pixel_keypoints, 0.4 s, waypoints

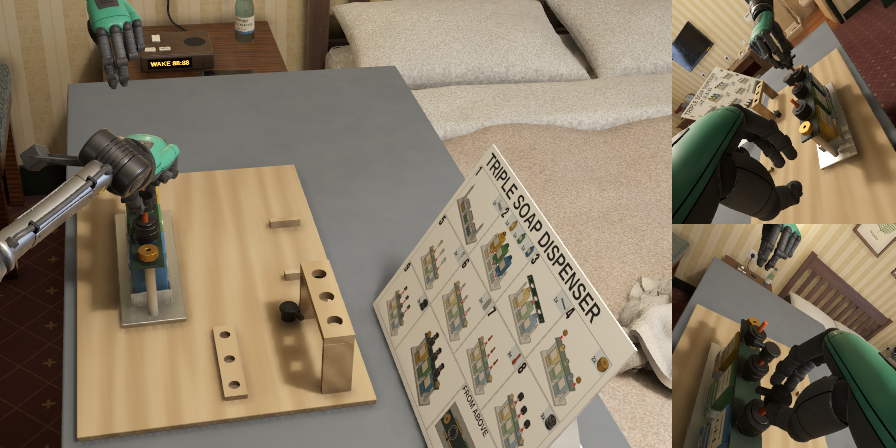R -264 -38 1304, -4 59 80, 8 -80 60, 17, tips 15 31 124, 24 62 125, 6 64 125, -10 43 56, -22 42 51. L -356 -238 1557, 14 93 35, -37 -28 89, 20, tips 15 -29 124, 24 -64 126, 6 -64 126, -10 -40 66, -22 -39 60. Base. Camera 902, 4 -82 -56

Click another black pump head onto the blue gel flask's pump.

R298380502305474507308455500t502520493i498489496m500489496r500500500l501500500 L265168500278277501282283499t500501500m500500499r500500499l501500500 B500500500
